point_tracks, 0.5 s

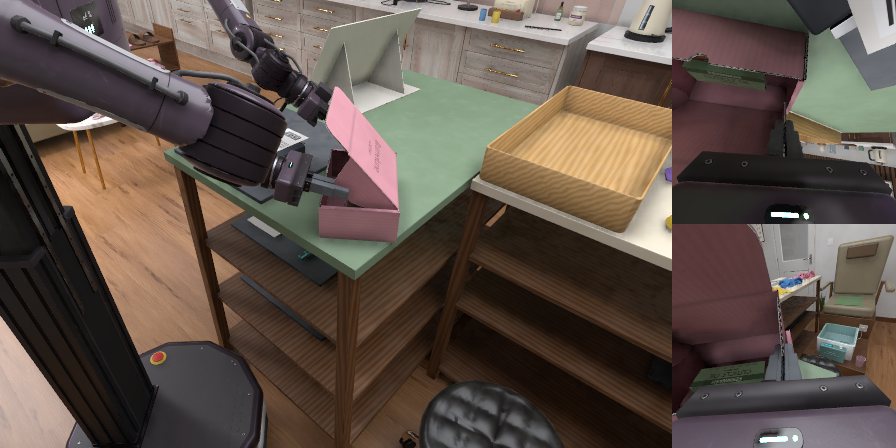R 13 -63 796, 96 27 5, -13 64 -76, 2. L 27 -212 949, 78 53 34, 4 -58 82, 2. Base. Camera 544, 1 -79 -61
0: (280.8, 172.7, 0.790)
1: (342.6, 186.6, 0.805)
2: (341.1, 193.3, 0.788)
10: (304.3, 95.9, 0.909)
11: (346.9, 127.5, 0.958)
12: (346.8, 131.3, 0.940)
base: (0.000, 0.000, 0.000)

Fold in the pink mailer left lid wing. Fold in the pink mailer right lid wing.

0: (279.8, 177.9, 0.794)
1: (341.8, 189.5, 0.806)
2: (340.7, 195.5, 0.791)
10: (302.6, 99.4, 0.916)
11: (346.2, 129.5, 0.961)
12: (345.8, 133.2, 0.945)
